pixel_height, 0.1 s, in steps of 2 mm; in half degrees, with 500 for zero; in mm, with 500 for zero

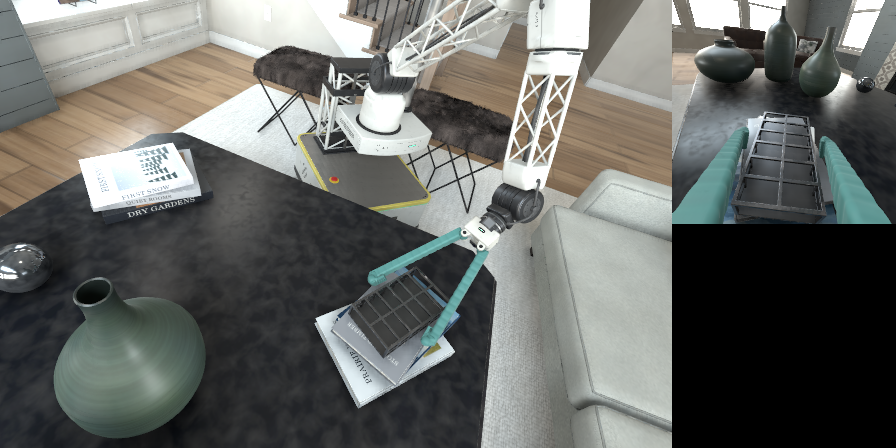R 279 735 459, -66 57 -48, -59 -1 81, 176. Camera 1286, 11 70 70, 99 -16 0

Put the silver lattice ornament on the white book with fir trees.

R394310271499500499460
